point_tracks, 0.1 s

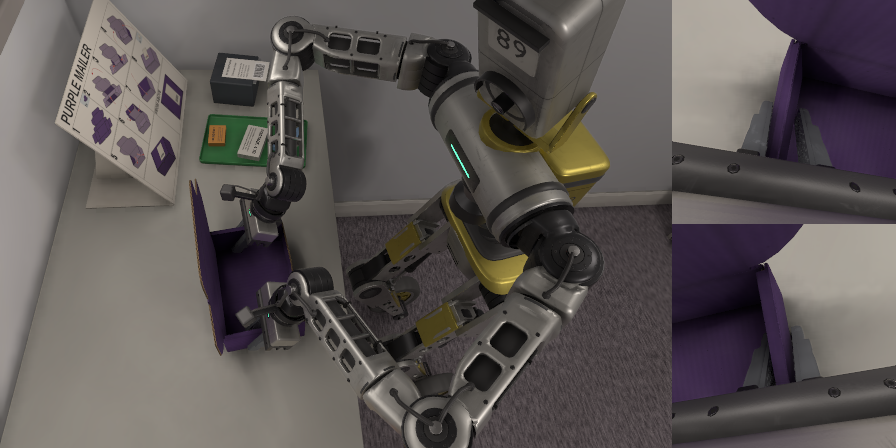R -213 40 996, -58 55 60, -25 -82 51, 17. L -157 215 881, -55 54 63, -24 -83 50, 25. Base. Camera 892, 8 -54 -84
0: (263.0, 209.9, 0.923)
1: (237.5, 248.9, 0.986)
2: (235.0, 234.4, 1.005)
10: (283.0, 309.0, 0.805)
11: (251.0, 324.5, 0.892)
12: (254.5, 347.2, 0.869)
base: (0.000, 0.000, 0.000)

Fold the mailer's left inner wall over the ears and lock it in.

0: (263.2, 214.3, 0.940)
1: (236.8, 251.9, 1.001)
2: (234.4, 237.4, 1.020)
10: (282.7, 313.4, 0.804)
11: (250.9, 330.6, 0.889)
12: (254.2, 350.8, 0.868)
